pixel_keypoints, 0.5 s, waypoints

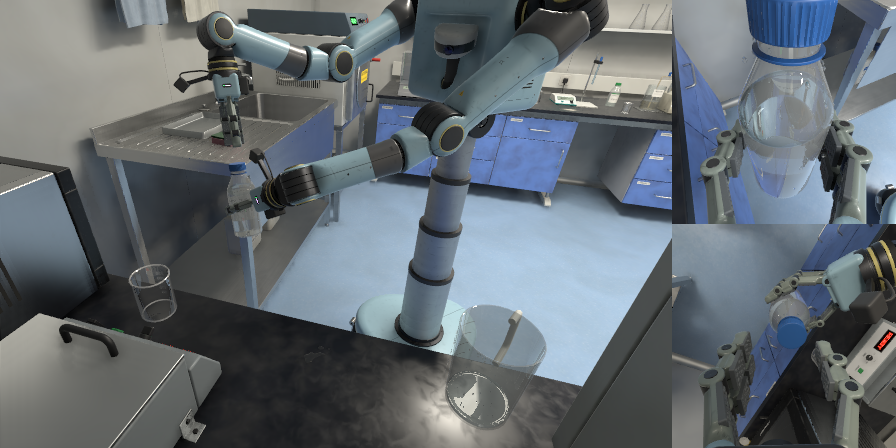R -232 -188 833, 9 95 31, 33 27 -91, 60. L -229 -42 877, -69 16 71, 66 -29 70, 64. Camera 557, 4 -86 -51

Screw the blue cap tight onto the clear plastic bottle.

R390296493397377493402380494 L433454502420464501394475511
